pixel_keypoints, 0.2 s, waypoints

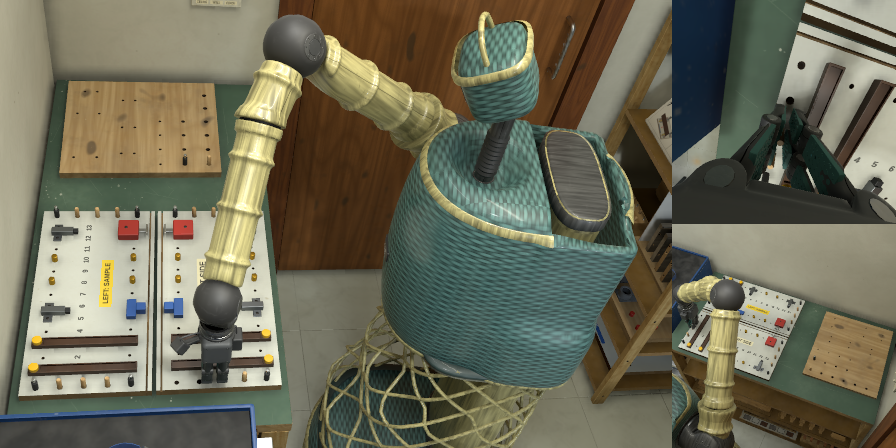R -242 295 1649, -13 68 72, -13 -73 67, 8. Base. Camera 1472, 14 -68 -72

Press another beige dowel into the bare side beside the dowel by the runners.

R380670502379735499378708505 B500500500
